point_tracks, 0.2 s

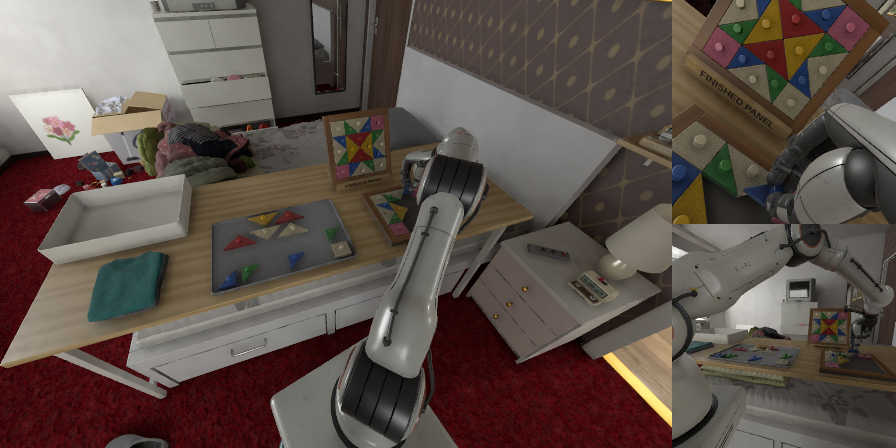R 303 -160 1057, -3 67 74, -36 -70 62, 6, tips 21 52 177, 34 79 178, 9 80 178, -14 59 86, -30 57 78. Base. Camera 728, 0 -69 -72
0: (416.2, 159.5, 0.968)
1: (410.2, 186.2, 1.049)
2: (406.9, 182.5, 1.065)
3: (0.021, 0.052, 0.177)
4: (0.034, 0.079, 0.178)
5: (0.009, 0.080, 0.178)
6: (-0.014, 0.059, 0.086)
7: (-0.030, 0.057, 0.078)
base: (0.000, 0.000, 0.000)

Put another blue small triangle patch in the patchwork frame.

0: (416.0, 159.6, 0.970)
1: (409.9, 185.6, 1.054)
2: (407.4, 182.6, 1.067)
3: (0.022, 0.057, 0.175)
4: (0.033, 0.076, 0.177)
5: (0.009, 0.077, 0.177)
